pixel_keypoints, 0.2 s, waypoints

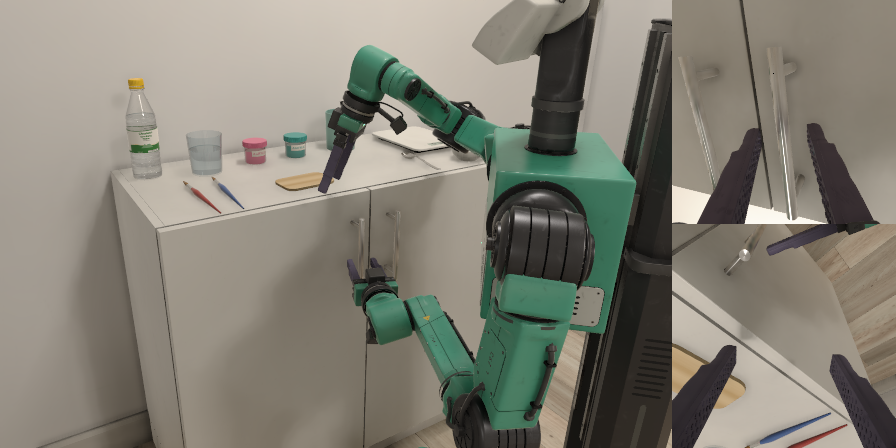R -9 -87 1106, -34 83 45, -29 36 -89, 80. L 55 85 1191, -16 -38 91, -99 5 -15, 39. Camera 742, 0 -92 -38

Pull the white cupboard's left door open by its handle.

R516349500501421500486444500 L536593518512554517536551516
